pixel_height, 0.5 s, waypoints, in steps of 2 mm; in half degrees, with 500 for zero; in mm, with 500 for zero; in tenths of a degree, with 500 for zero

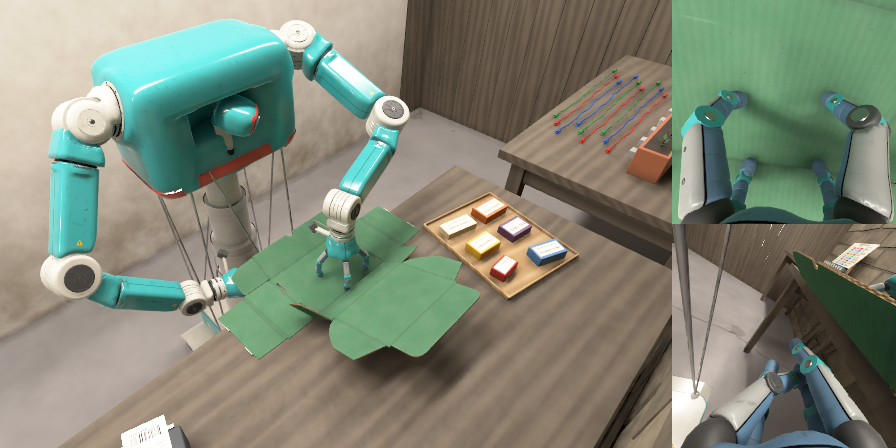R -207 947 838, 84 16 51, 49 16 -86, 0, tips 0 21 111, 18 0 131, 0 25 131, -18 0 130. L 2 881 790, 0 100 -1, -18 1 98, 99, tips 0 56 123, 56 0 123, 0 -56 123, -58 0 123. Base. Camera 1676, -1 67 74, 100 2 0

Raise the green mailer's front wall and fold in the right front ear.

R264269370500500500500t500502499i500500500m500496499r500500501 L341273388501500500502t500500500i500500501m500498500r507500502 B500500499
